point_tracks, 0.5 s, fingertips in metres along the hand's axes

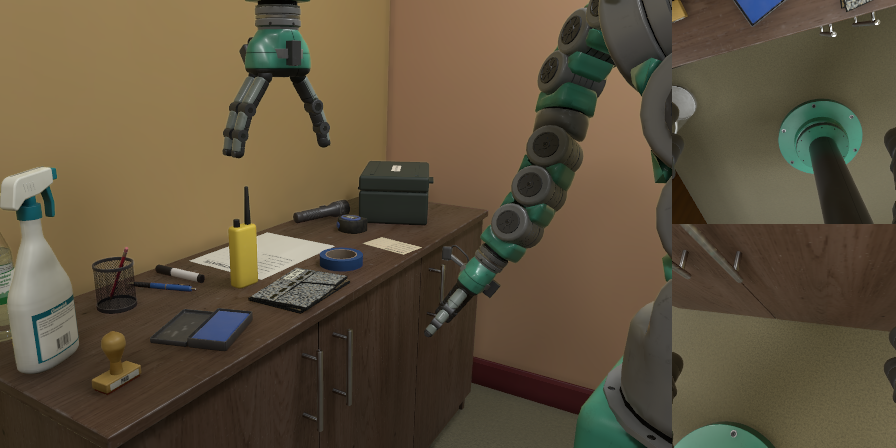R 202 191 1142, -57 78 27, 35 -7 93, 126, tips 0 -75 145, 12 74 146, -12 74 146. L -76 -115 803, 0 96 26, 77 -17 61, 126, tips 0 75 145, 12 -74 147, -12 -74 147. Camera 1128, 0 -96 -26
0: (476.2, 274.0, 1.109)
1: (430.2, 328.7, 1.073)
2: (444.3, 312.1, 1.210)
3 thumb: (0.000, -0.075, 0.145)
4 index: (0.012, 0.074, 0.146)
5 middle: (-0.012, 0.074, 0.146)
10: (277.7, 49.9, 0.771)
11: (321.4, 136.3, 0.848)
12: (233.4, 144.7, 0.758)
13 thumb: (0.000, 0.075, 0.145)
14 index: (0.012, -0.074, 0.147)
15 middle: (-0.012, -0.074, 0.147)

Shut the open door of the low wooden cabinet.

done
